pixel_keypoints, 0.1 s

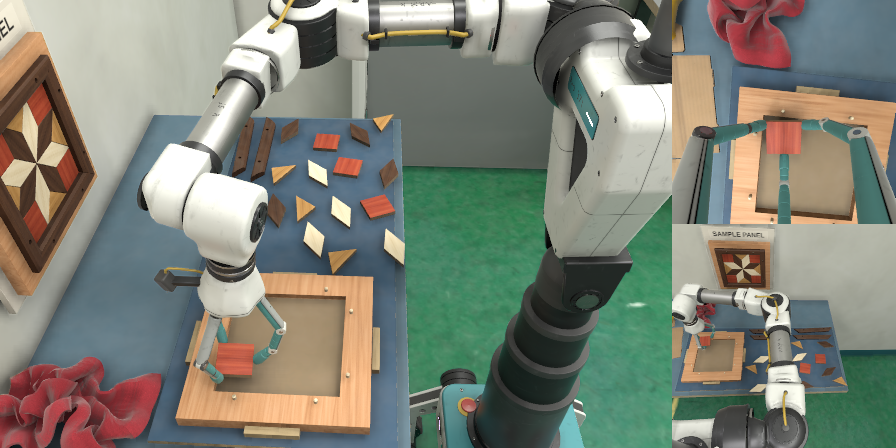R -151 196 863, -11 71 69, 46 -58 67, 57, tips 0 -36 199, 31 18 199, -29 17 199. Base. Camera 799, -2 -72 -70

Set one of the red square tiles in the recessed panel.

R395639495382735503410690490t500507499i490494498m508496498 B500500500
